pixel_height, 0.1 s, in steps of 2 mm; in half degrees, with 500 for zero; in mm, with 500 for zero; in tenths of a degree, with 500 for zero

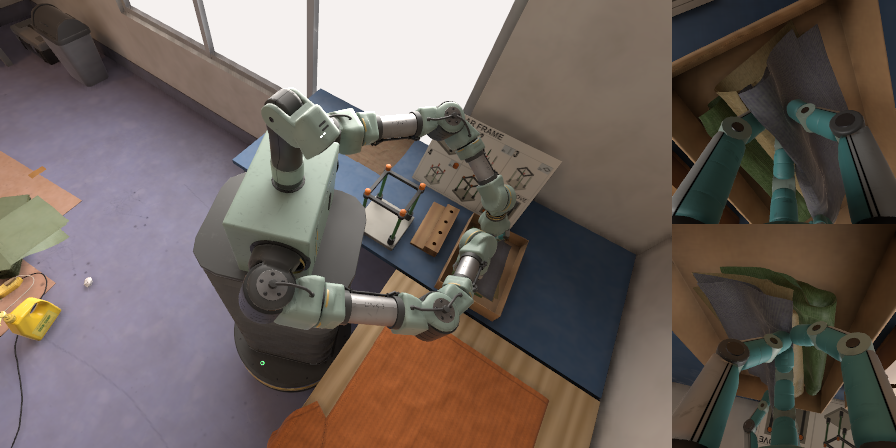R 517 1011 470, 32 94 12, -45 4 89, 2, tips 0 -1 145, 12 8 144, -11 7 144. L 620 1011 597, 34 94 -3, 84 -32 -44, 0, tips 0 12 148, 4 -4 149, -6 -4 148. Base. Camera 1875, 6 85 53, 100 -7 0

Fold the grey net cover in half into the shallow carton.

R470270431500500500498t500504498i497497498m503498499 L492239431500500500505t500485492i482512487m518511488 B500500500
